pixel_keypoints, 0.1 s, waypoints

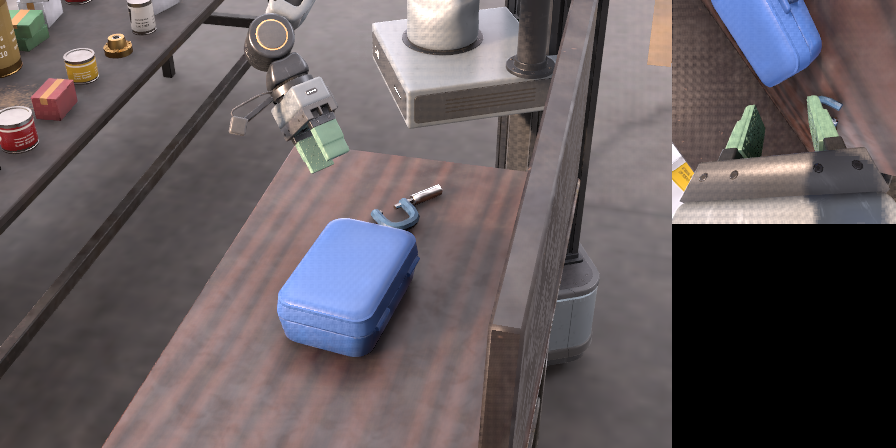R -13 -100 1456, 46 89 -6, -37 25 89, 51. Camera 923, -4 -81 -59

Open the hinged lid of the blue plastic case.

R436329499477420485458452483
